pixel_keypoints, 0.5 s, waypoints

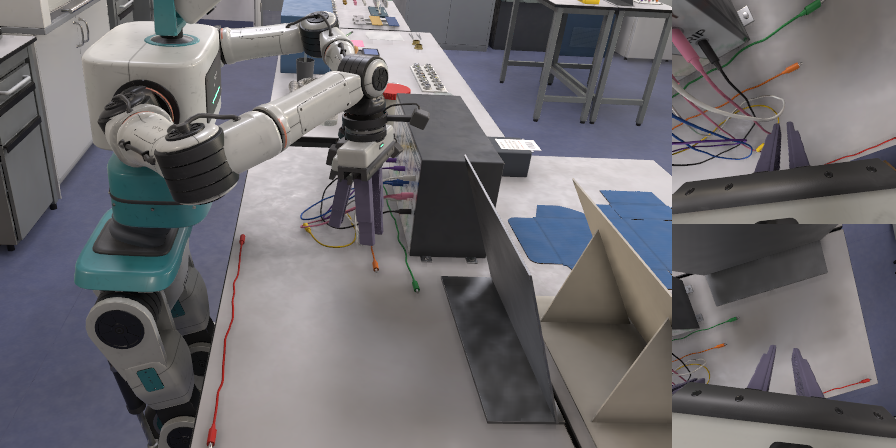R 59 13 1059, 7 90 44, -39 43 -81, 30. L 2 -11 1359, -19 84 51, -26 46 -85, 12. Base. Camera 1593, 5 -87 -48

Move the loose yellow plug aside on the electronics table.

L506458537494533536498522535 B500500500
